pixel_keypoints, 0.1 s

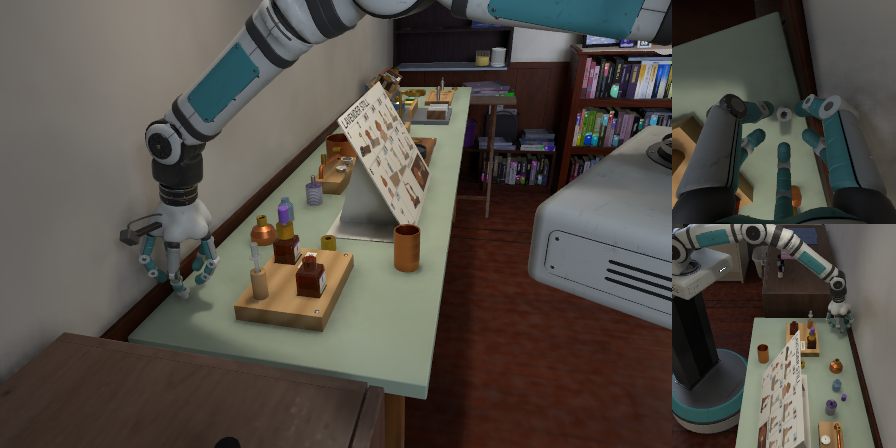R -274 86 860, -12 86 50, -5 -51 86, 49, tips 0 -33 147, 31 -10 147, 19 26 147, -19 26 147, -31 -10 147. Base. Camera 1258, -5 -90 -44

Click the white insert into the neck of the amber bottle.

R344487503342593500352555505t500500500i500500500m500500500r500500500l500500500 B500500500
